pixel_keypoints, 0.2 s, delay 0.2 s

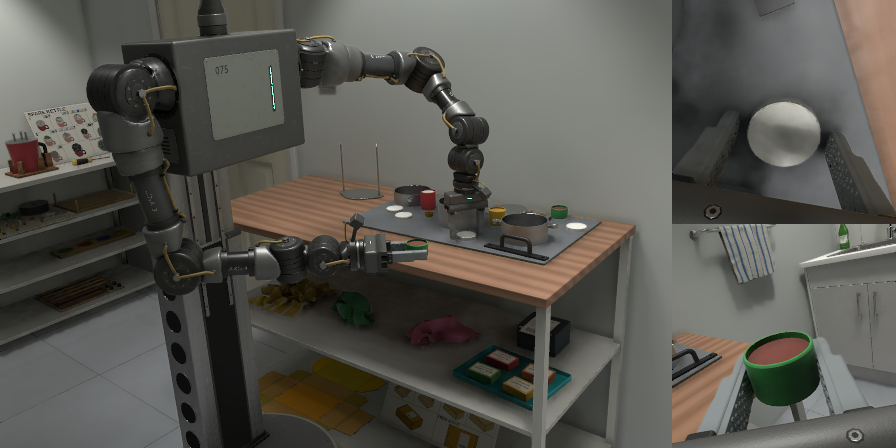R 182 57 1394, 100 -6 -6, -3 32 -95, 44. L 362 25 1800, 7 95 32, -97 13 -18, 68. Base. Camera 1438, -7 -95 -32

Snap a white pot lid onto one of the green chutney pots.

R527542500581531498584545502 L628449500618513501639509498 B500500500
